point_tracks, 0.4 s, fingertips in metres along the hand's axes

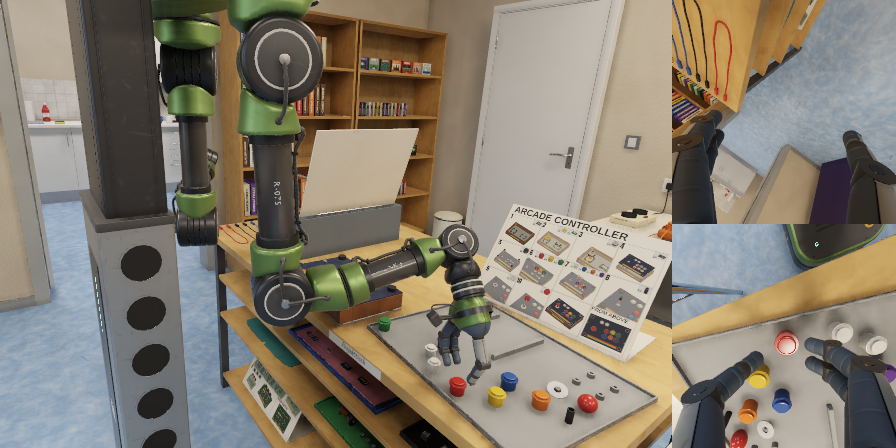R 245 279 830, -4 96 29, -34 -29 90, 45, tips 0 -31 146, 12 30 147, -12 31 147. L -500 -24 1463, -20 64 74, -51 58 -63, 126, tips 0 75 145, 12 -74 147, -12 -74 147. Base. Camera 1366, 4 -96 -29
0: (469.1, 310.9, 0.795)
1: (471.2, 376.3, 0.801)
2: (451.2, 356.7, 0.859)
3 thumb: (0.000, -0.031, 0.146)
4 index: (0.012, 0.030, 0.147)
5 middle: (-0.012, 0.031, 0.147)
10: (187.2, 192.0, 1.373)
11: (173.2, 228.6, 1.417)
12: (204.3, 204.4, 1.509)
13 thumb: (0.000, 0.075, 0.145)
14 index: (0.012, -0.074, 0.147)
15 middle: (-0.012, -0.074, 0.147)
base: (0.000, 0.000, 0.000)

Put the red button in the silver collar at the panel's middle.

0: (465.8, 325.7, 0.807)
1: (467.9, 390.0, 0.812)
2: (448.3, 369.7, 0.870)
3 thumb: (0.000, -0.031, 0.145)
4 index: (0.012, 0.031, 0.147)
10: (187.3, 192.0, 1.373)
11: (173.3, 228.6, 1.416)
12: (204.3, 204.4, 1.509)
